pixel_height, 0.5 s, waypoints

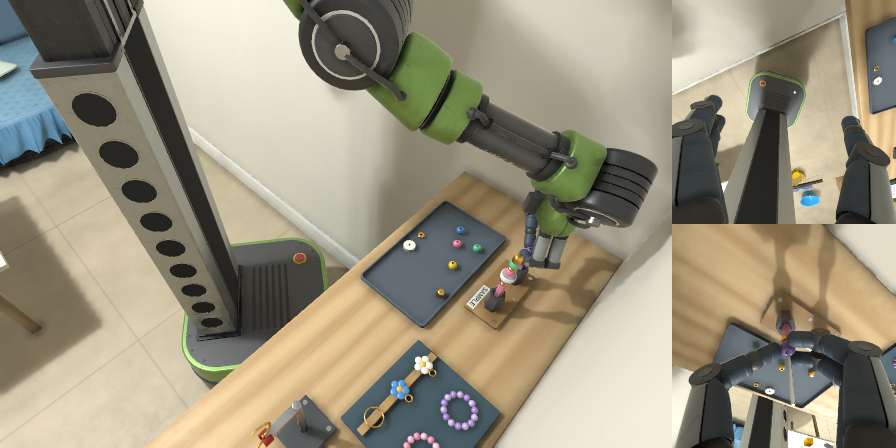R 311 578 414, -4 100 0, -13 0 -99, 5, tips 0 -10 130, 12 11 131, -12 12 131. L 20 414 765, 2 100 -1, 30 -2 -95, 126, tips 0 75 145, 12 -74 147, -12 -74 147. Base. Camera 669, -2 77 64, 100 3 0

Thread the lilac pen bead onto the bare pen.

R527251090500500500507t500496500i500504500m500505500 L351057255 B500500500
